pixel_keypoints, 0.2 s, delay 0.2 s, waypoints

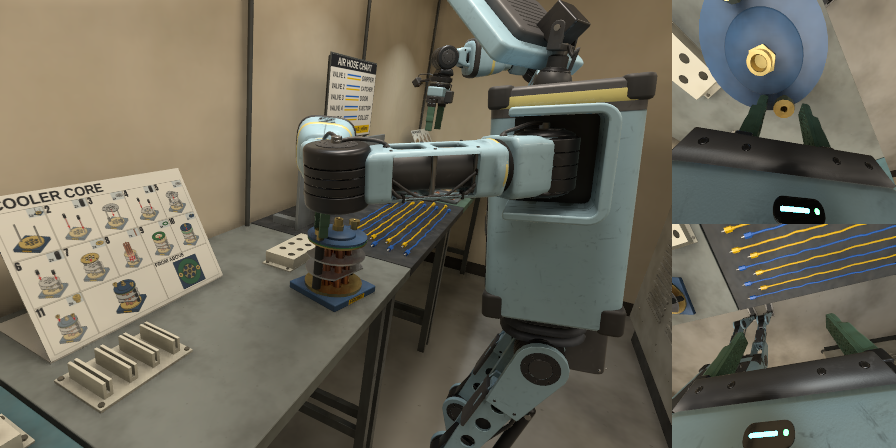R 320 -321 1296, -9 94 32, 46 -25 85, 110. L -35 11 922, -9 94 32, 23 34 -91, 44. Base. Camera 493, 9 -94 -32

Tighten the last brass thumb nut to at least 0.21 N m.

R602296500591353500600352500 L494389470493474470488462472 B500500500
